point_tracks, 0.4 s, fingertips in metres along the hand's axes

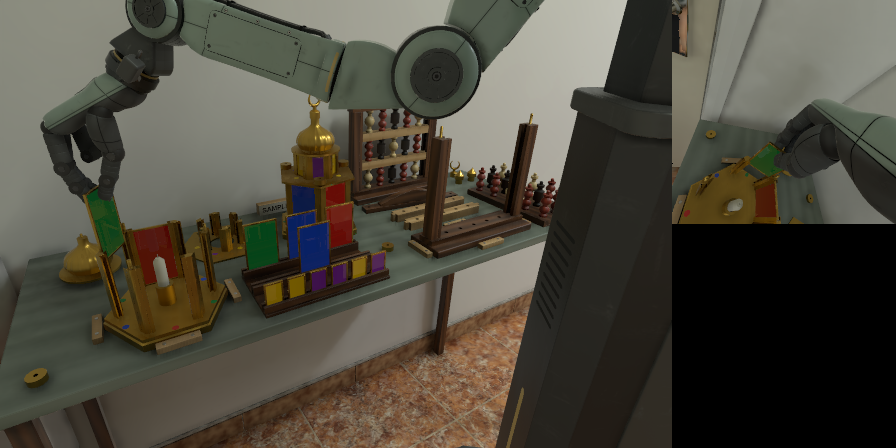R -344 -50 587, -3 90 43, -100 -2 -3, 0, tips 20 47 148, 30 65 150, 9 64 150, -13 51 67. Base. Camera 423, -1 -90 -43
0: (76.5, 102.4, 0.536)
1: (103.5, 188.3, 0.588)
2: (89.3, 188.0, 0.587)
3 thumb: (0.020, 0.047, 0.148)
4 index: (0.030, 0.065, 0.150)
5 middle: (0.009, 0.064, 0.150)
6 ring: (-0.013, 0.051, 0.067)
base: (0.000, 0.000, 0.000)

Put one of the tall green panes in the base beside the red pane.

0: (87.3, 141.8, 0.559)
1: (112.3, 221.1, 0.610)
2: (98.7, 220.8, 0.610)
3 thumb: (0.020, 0.060, 0.143)
4 index: (0.029, 0.060, 0.148)
5 middle: (0.008, 0.056, 0.146)
6 ring: (-0.013, 0.052, 0.067)
